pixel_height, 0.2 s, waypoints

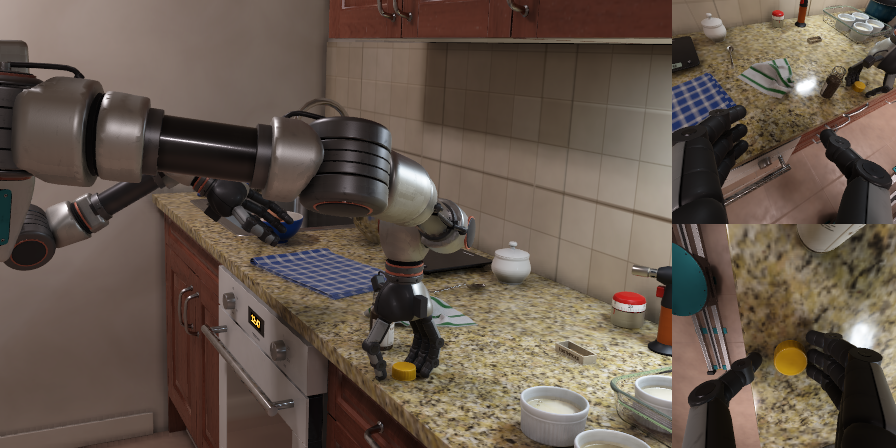R 117 493 1167, 0 100 0, 88 0 48, 52, tips 0 -35 145, 23 33 147, 0 34 146, -23 34 147. L -108 346 1452, 81 59 -7, -8 0 -100, 84, tips 0 52 145, 23 -50 146, 0 -50 146, -23 -50 147. Camera 511, 1 22 98, 100 -3 0

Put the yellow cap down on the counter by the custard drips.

R399367016500500501502t500497500i500505500m500498500r500503500 L274232164500500500501t500500500i500500500m500499500r500501500
